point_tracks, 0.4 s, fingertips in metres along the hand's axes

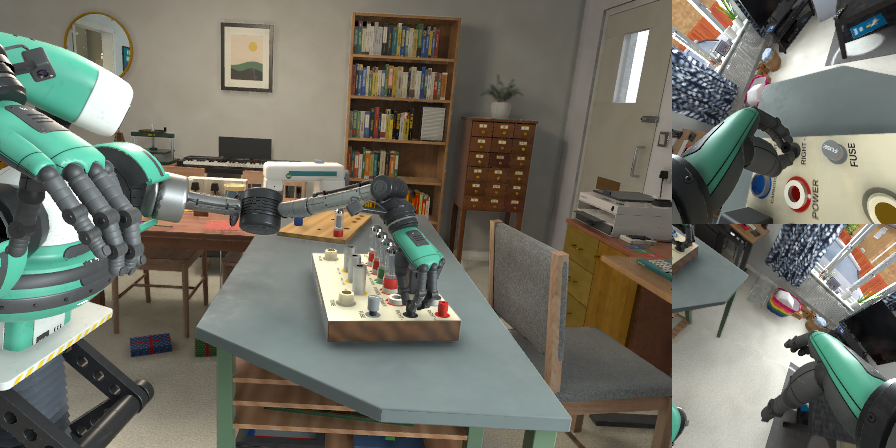R -244 24 461, -4 97 24, 99 8 -13, 96, tips 15 -12 123, 21 106 124, 4 106 125, -13 107 122, -28 104 102. L 142 146 931, -6 97 24, -59 -23 77, 10, tips 16 -34 124, 24 -59 125, 6 -60 125, -10 -42 56, -22 -42 51. Base. Camera 433, 5 -97 -24
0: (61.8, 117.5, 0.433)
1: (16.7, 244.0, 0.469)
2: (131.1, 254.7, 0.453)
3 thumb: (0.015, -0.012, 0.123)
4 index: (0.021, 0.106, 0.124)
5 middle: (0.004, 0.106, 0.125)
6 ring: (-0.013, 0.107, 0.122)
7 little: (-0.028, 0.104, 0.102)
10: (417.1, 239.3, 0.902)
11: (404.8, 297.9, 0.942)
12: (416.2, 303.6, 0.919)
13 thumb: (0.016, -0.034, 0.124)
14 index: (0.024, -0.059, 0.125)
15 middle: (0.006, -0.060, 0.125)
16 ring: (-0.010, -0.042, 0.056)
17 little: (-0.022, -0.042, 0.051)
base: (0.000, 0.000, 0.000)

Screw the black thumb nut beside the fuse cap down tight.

0: (62.0, 117.6, 0.432)
1: (16.8, 244.1, 0.469)
2: (131.3, 254.8, 0.453)
10: (417.8, 238.4, 0.901)
11: (408.5, 297.0, 0.944)
12: (414.5, 303.5, 0.913)
13 thumb: (0.016, -0.033, 0.124)
14 index: (0.024, -0.060, 0.125)
15 middle: (0.006, -0.061, 0.125)
16 ring: (-0.010, -0.041, 0.056)
17 little: (-0.021, -0.041, 0.052)
